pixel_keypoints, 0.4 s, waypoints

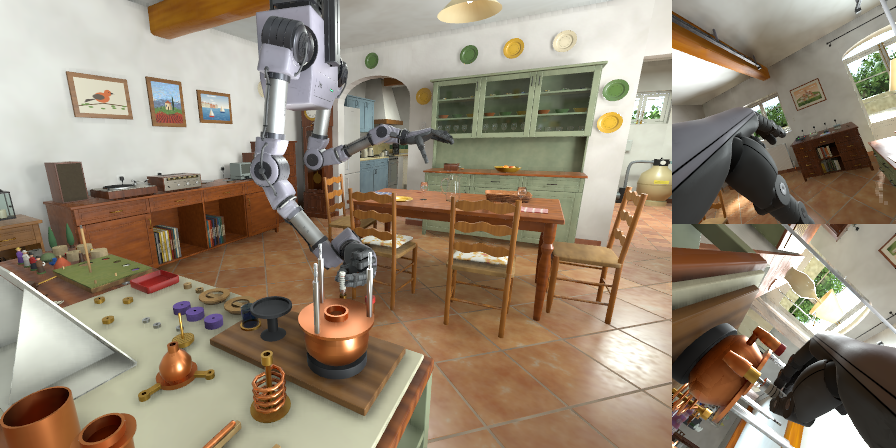R 22 126 740, -52 19 -83, 85 17 -50, 8, tips 15 32 125, 21 56 125, 5 55 126, -12 43 56, -28 40 51. L 398 -285 1269, 57 78 -25, -75 62 24, 96, tips 15 12 123, 26 -105 124, 5 -106 125, -16 -106 122, -40 -102 103. Base. Camera 467, -1 -97 -25

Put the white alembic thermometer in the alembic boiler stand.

R532561502505582499512585505t504523492i499490496m500490495r500500500l500500500 L581357500 B500500500
